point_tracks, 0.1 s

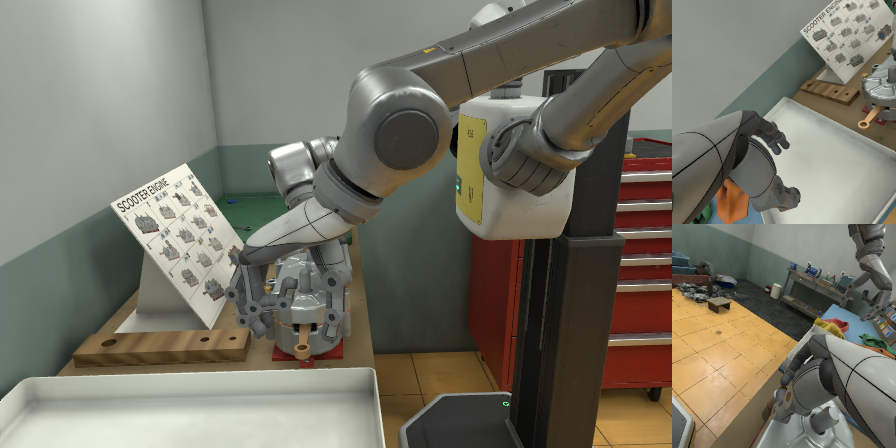R 14 100 816, 28 92 29, 23 23 -95, 0, tips 18 39 122, 19 62 123, 7 48 69, -11 46 62. L -42 103 487, 4 95 30, 96 4 -26, 58, tips 13 -14 134, 26 -88 135, 7 -88 135, -11 -44 71. Base. Camera 1243, -4 -95 -30
0: (323.5, 217.3, 0.782)
1: (341.9, 278.6, 0.826)
2: (344.7, 282.5, 0.807)
3: (0.018, 0.039, 0.122)
4: (0.019, 0.062, 0.123)
5: (0.007, 0.048, 0.069)
6: (-0.011, 0.046, 0.062)
10: (286.3, 211.5, 0.452)
11: (330.4, 326.0, 0.477)
12: (259.5, 318.7, 0.497)
13: (0.013, -0.014, 0.134)
14: (0.026, -0.088, 0.135)
15: (0.007, -0.088, 0.135)
16: (-0.011, -0.044, 0.071)
base: (0.000, 0.000, 0.000)

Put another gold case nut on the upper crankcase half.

0: (323.3, 218.0, 0.781)
1: (341.7, 279.2, 0.826)
2: (344.5, 283.2, 0.807)
3: (0.020, 0.043, 0.121)
4: (0.020, 0.057, 0.122)
10: (286.3, 211.4, 0.451)
11: (330.6, 326.0, 0.477)
12: (259.4, 318.6, 0.497)
13: (0.013, -0.013, 0.133)
15: (0.007, -0.089, 0.135)
